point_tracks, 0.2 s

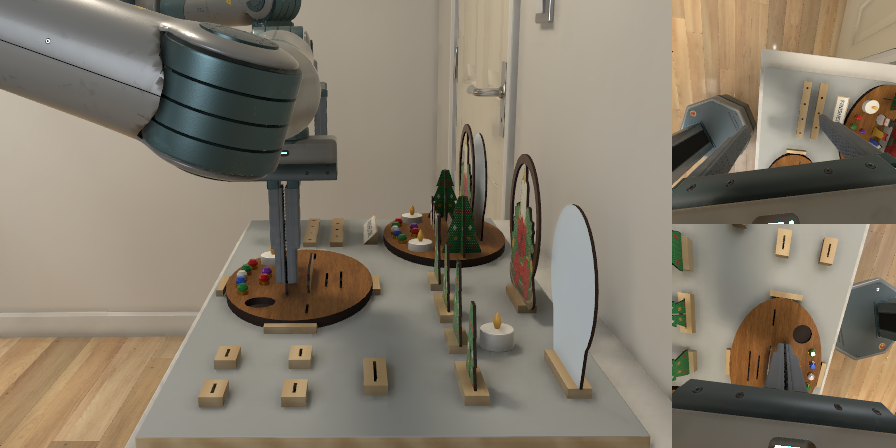R -61 59 944, 2 97 24, -100 1 2, 2. L -94 -97 1240, 1 97 25, 97 -7 22, 128. Camera 343, -2 -97 -24
0: (282.6, 175.1, 0.915)
1: (295.0, 270.6, 0.944)
2: (277.1, 270.8, 0.944)
10: (274.4, 88.3, 1.211)
11: (321.3, 160.7, 1.257)
12: (231.3, 165.5, 1.223)

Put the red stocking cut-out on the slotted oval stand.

0: (283.1, 176.1, 0.916)
1: (299.9, 271.4, 0.945)
2: (273.1, 271.8, 0.945)
10: (275.1, 88.6, 1.212)
11: (321.9, 160.9, 1.258)
12: (232.0, 165.7, 1.224)
